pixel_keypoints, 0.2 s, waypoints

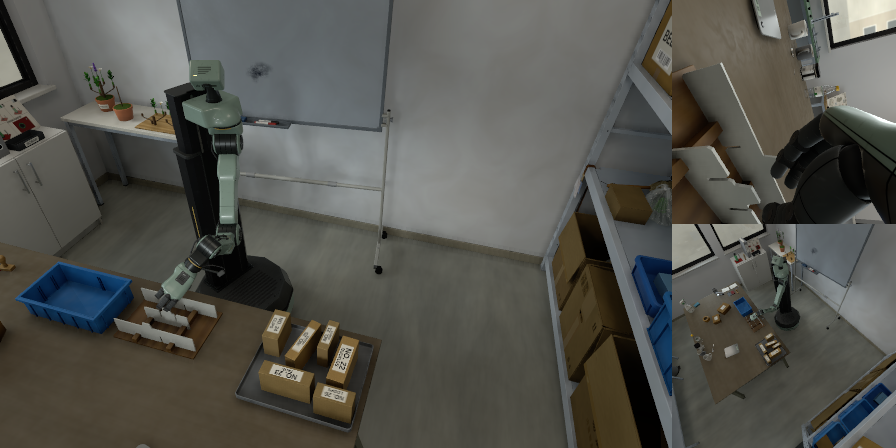R -617 284 1547, -62 54 56, -26 53 -81, 27, tips 20 32 149, 31 78 150, 8 78 150, -14 49 80. Base. Camera 1334, 2 -79 -62

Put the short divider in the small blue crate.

R346591500335608497330618503t500501500i500499500m500499500r500500500
